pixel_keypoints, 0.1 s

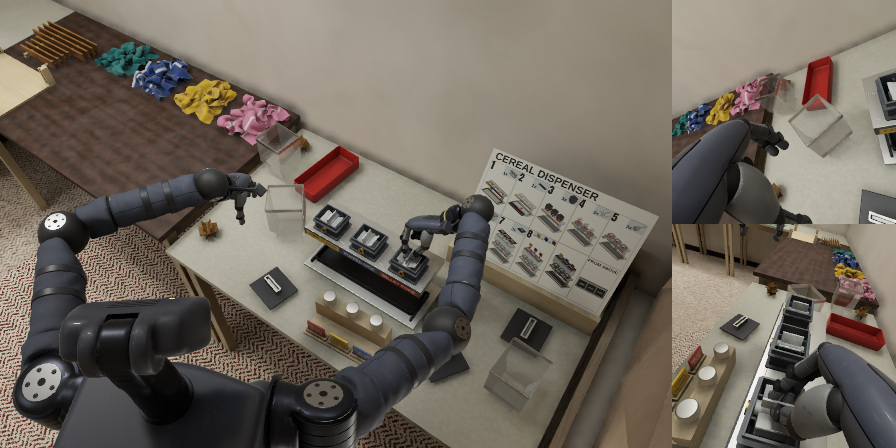R 188 76 1341, -25 81 54, -74 -52 43, 0, tips 15 39 124, 24 50 125, 7 53 125, -10 43 56, -22 42 51. L -233 -46 1368, 4 62 78, -15 78 -61, 77, tips 15 -1 124, 24 -92 126, 6 -93 126, -10 -40 66, -22 -39 59. Base. Camera 1337, -5 -62 -78

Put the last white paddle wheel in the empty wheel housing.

R588488503575547503569541503t502516494i497492496m499493496r500499500l501500500 L401425500t500500500i500500500m500500500r500499499l500500499 B500500500
